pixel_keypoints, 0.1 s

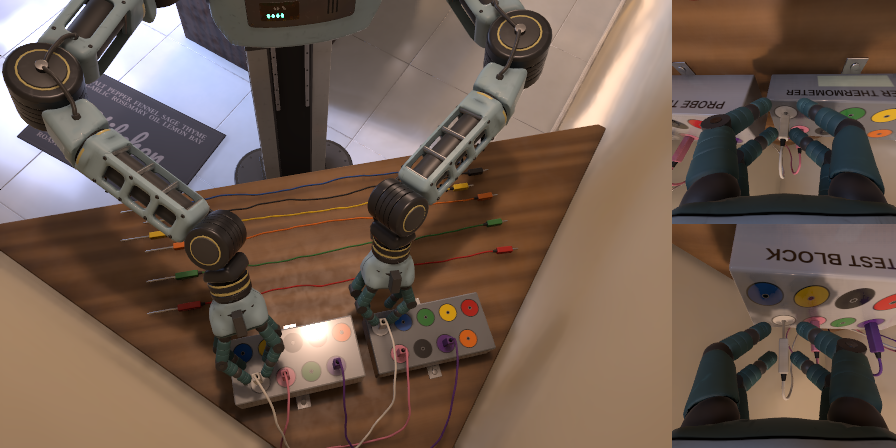R -127 221 762, 18 91 39, 95 -26 17, 25, tips 19 -21 131, 19 21 131, -19 15 130, -19 -16 130. L 77 150 848, -6 79 61, 98 -6 18, 25, tips 19 21 131, 19 -21 131, -19 -14 130, -19 14 129. Base. Camera 906, 5 -42 -91

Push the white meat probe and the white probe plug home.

R398610479402717479433701481t500500500i500500500m500505501r500496501 L548547484557624484531628488t500500500i500500500m500500500r500500500 B500500500
